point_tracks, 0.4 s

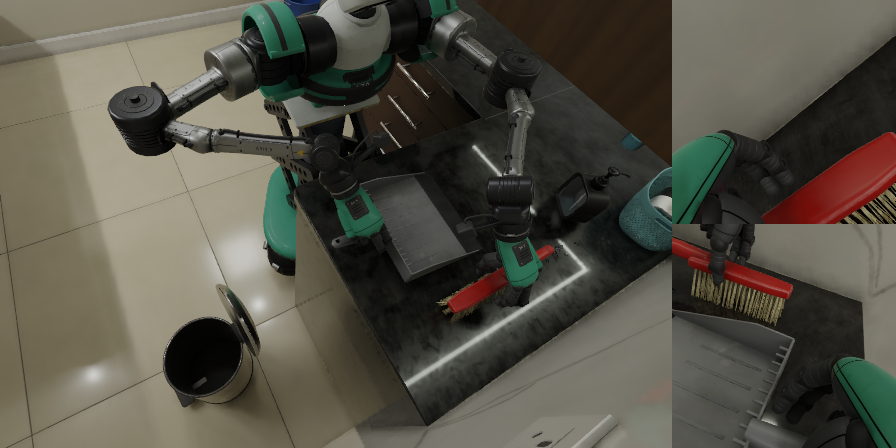R 85 14 764, 23 34 91, 43 80 -41, 44, tips 15 18 125, 24 76 125, 6 76 126, -10 41 63, -21 40 57. L 319 125 717, -6 48 87, -49 -78 39, 53, tips 15 -12 125, 24 -80 125, 6 -80 125, -10 -40 62, -21 -40 56. Camera 1573, 11 -50 -86
0: (365.6, 208.6, 0.654)
1: (367.1, 217.8, 0.777)
2: (381.1, 241.6, 0.751)
3: (0.015, 0.018, 0.125)
4: (0.024, 0.076, 0.125)
5: (0.006, 0.076, 0.126)
6: (-0.010, 0.041, 0.063)
7: (-0.021, 0.040, 0.057)
10: (522.7, 261.6, 0.612)
11: (479.9, 269.5, 0.731)
12: (503.6, 299.7, 0.702)
13: (0.015, -0.012, 0.125)
14: (0.024, -0.080, 0.125)
15: (0.006, -0.080, 0.125)
16: (-0.010, -0.040, 0.062)
17: (-0.021, -0.040, 0.056)

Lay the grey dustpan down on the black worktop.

0: (366.8, 205.4, 0.644)
1: (366.9, 213.3, 0.769)
2: (383.5, 241.3, 0.738)
3: (0.015, 0.010, 0.125)
4: (0.023, 0.083, 0.125)
5: (0.006, 0.083, 0.126)
6: (-0.010, 0.040, 0.066)
7: (-0.021, 0.040, 0.060)
10: (526.8, 258.7, 0.602)
11: (481.5, 265.6, 0.723)
12: (508.2, 299.4, 0.691)
13: (0.015, -0.008, 0.124)
14: (0.024, -0.085, 0.125)
15: (0.006, -0.085, 0.125)
16: (-0.010, -0.040, 0.066)
17: (-0.021, -0.040, 0.059)
